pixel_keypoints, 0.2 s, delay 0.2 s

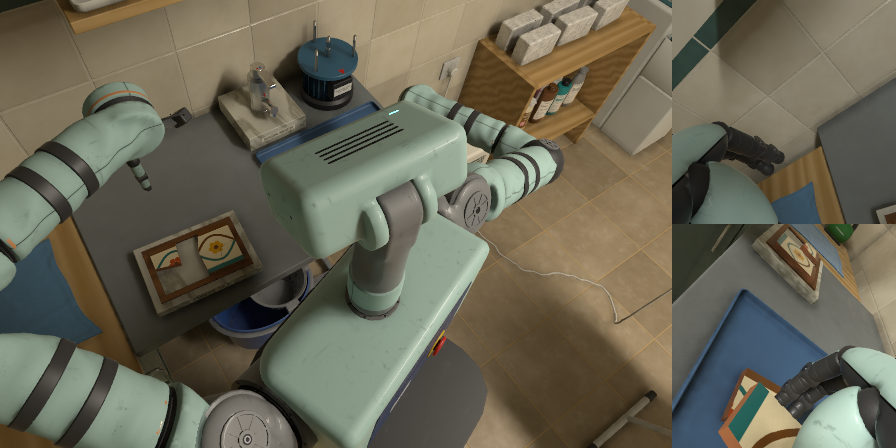R 80 -142 1215, -5 53 85, -96 21 -19, 43, tips 13 9 104, 17 65 105, 3 65 105. L -327 -85 766, -5 53 84, 80 53 -29, 81, tips 13 10 103, 18 -89 104, 3 -90 105. Base. Camera 1016, 5 -53 -84

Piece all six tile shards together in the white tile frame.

R490396457498442460478449461t501514498i500491499m500494499 L261332500311441500267392500 B500500500
